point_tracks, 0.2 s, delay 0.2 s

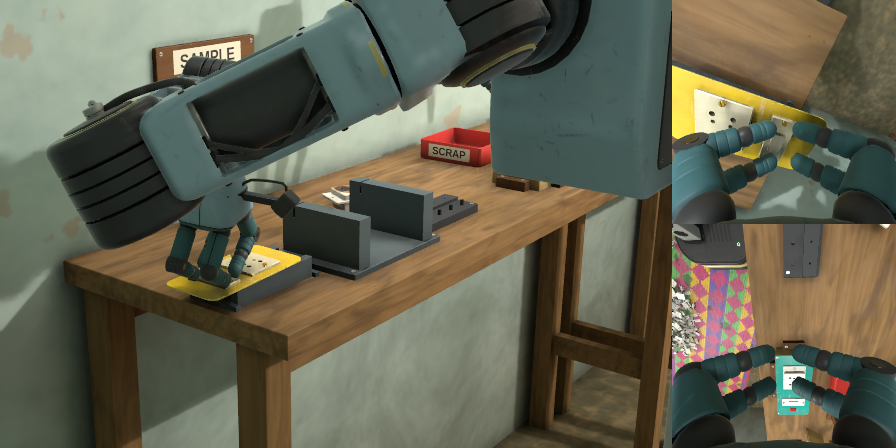R 263 -176 1501, 0 95 31, -79 -19 59, 14, tips 19 -15 109, 19 15 109, -19 15 109, -19 -15 110. L -135 67 1125, -7 92 40, -31 36 -88, 13, tips 19 15 109, 19 -14 109, -19 -14 109, -19 14 109. Base. Camera 434, 0 -95 -31
0: (518.3, 20.8, 1.464)
1: (523.9, 104.7, 1.491)
2: (503.5, 101.9, 1.511)
3: (0.019, -0.015, 0.109)
4: (0.019, 0.015, 0.109)
5: (-0.019, 0.015, 0.109)
6: (-0.019, -0.015, 0.110)
10: (215.8, 182.3, 1.078)
11: (206.6, 289.5, 1.111)
12: (218.8, 277.4, 1.140)
13: (0.019, 0.015, 0.109)
14: (0.019, -0.014, 0.109)
15: (-0.019, -0.014, 0.109)
16: (-0.019, 0.014, 0.109)
base: (0.000, 0.000, 0.000)

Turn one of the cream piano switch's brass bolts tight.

0: (518.3, 20.8, 1.464)
1: (523.7, 104.7, 1.491)
2: (503.5, 101.9, 1.511)
5: (-0.019, 0.016, 0.109)
10: (216.6, 182.6, 1.078)
11: (209.0, 287.2, 1.117)
12: (216.5, 279.8, 1.134)
13: (0.019, 0.006, 0.109)
14: (0.019, -0.006, 0.109)
15: (-0.019, -0.006, 0.109)
16: (-0.019, 0.006, 0.109)
